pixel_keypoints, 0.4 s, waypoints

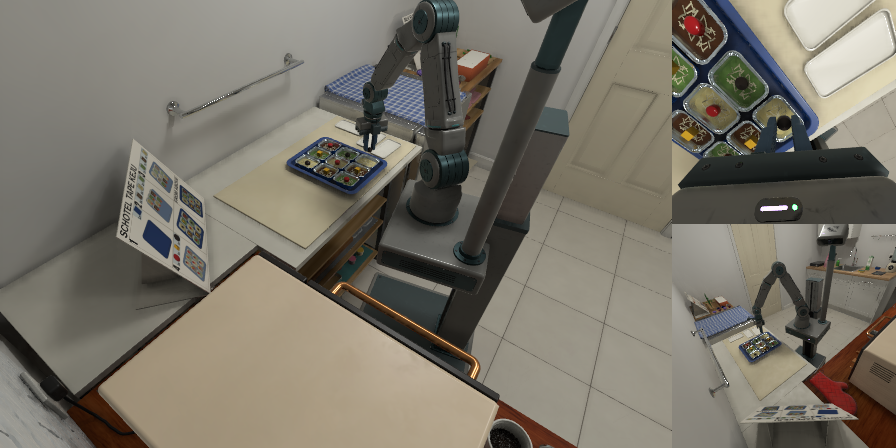R 129 -297 1459, -3 72 69, 94 -22 27, 20. Base. Camera 872, 3 -72 -69

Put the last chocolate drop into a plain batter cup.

R534345491528388492535387490 B500500500
